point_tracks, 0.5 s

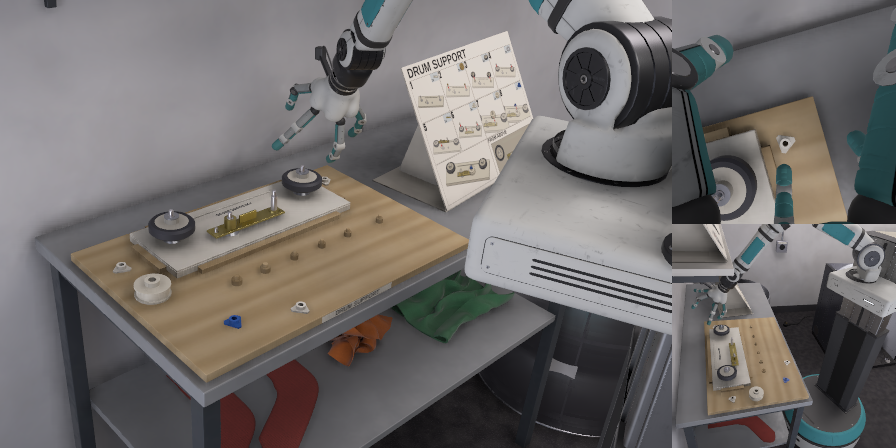R -35 -200 1594, -32 44 84, 79 61 -2, 130, tips 0 -73 146, 111 -35 131, 43 59 147, -43 59 147, -110 -36 132. Base. Camera 748, 7 -86 -50
0: (336.6, 91.6, 1.494)
1: (289.1, 103.7, 1.596)
2: (346.9, 147.8, 1.593)
3: (0.000, -0.073, 0.146)
4: (0.111, -0.035, 0.131)
5: (0.043, 0.059, 0.147)
6: (-0.043, 0.059, 0.147)
7: (-0.110, -0.036, 0.132)
base: (0.000, 0.000, 0.000)

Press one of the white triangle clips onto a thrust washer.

0: (333.3, 99.4, 1.516)
1: (286.5, 110.8, 1.618)
2: (343.7, 154.2, 1.615)
4: (0.114, -0.036, 0.128)
6: (-0.043, 0.059, 0.146)
7: (-0.114, -0.037, 0.128)
